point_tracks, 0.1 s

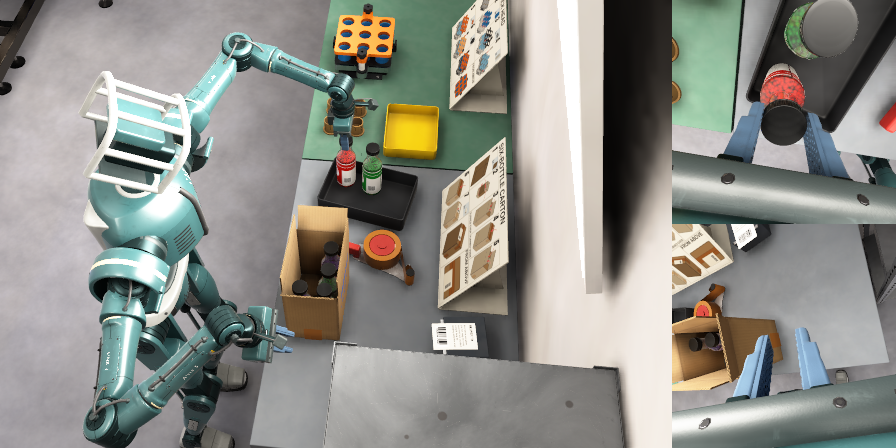R -107 256 1646, 53 28 80, -10 96 -27, 24. L 30 -245 2218, 8 59 80, -14 80 -58, 39. Base. Camera 2703, -2 -59 -81
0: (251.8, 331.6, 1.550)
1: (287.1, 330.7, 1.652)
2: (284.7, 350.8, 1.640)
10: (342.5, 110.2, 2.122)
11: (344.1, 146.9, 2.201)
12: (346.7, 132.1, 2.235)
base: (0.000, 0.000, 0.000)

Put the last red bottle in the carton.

0: (251.6, 331.7, 1.550)
1: (286.9, 330.8, 1.652)
2: (284.5, 350.8, 1.640)
10: (341.6, 99.5, 2.084)
11: (343.7, 136.2, 2.165)
12: (346.0, 123.8, 2.194)
